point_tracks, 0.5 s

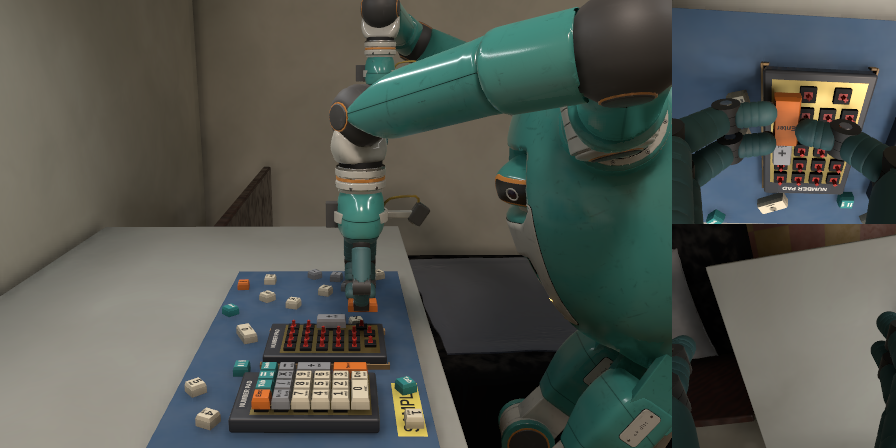R 85 -176 1196, 1 97 25, -12 25 -96, 126, tips 0 -75 146, 12 74 147, -12 74 147. L 31 101 765, 1 97 24, -2 24 -97, 12, tips 0 16 129, 12 -13 131, -12 -12 131. Camera 349, -1 -97 -25
0: (379.0, 70.4, 1.167)
1: (380.2, 129.7, 1.267)
2: (376.5, 137.6, 1.126)
3: (0.000, -0.075, 0.146)
4: (0.012, 0.074, 0.147)
5: (-0.012, 0.074, 0.147)
10: (359.6, 210.4, 0.736)
11: (360.0, 308.5, 0.749)
12: (359.5, 299.2, 0.780)
13: (0.000, 0.016, 0.129)
14: (0.012, -0.013, 0.131)
15: (-0.012, -0.012, 0.131)

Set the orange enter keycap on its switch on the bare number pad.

0: (379.1, 70.3, 1.166)
1: (380.2, 129.6, 1.267)
2: (376.6, 137.6, 1.126)
10: (358.1, 218.4, 0.740)
11: (358.6, 313.9, 0.759)
12: (358.4, 307.9, 0.779)
13: (0.000, 0.013, 0.127)
14: (0.012, -0.010, 0.130)
15: (-0.012, -0.010, 0.130)
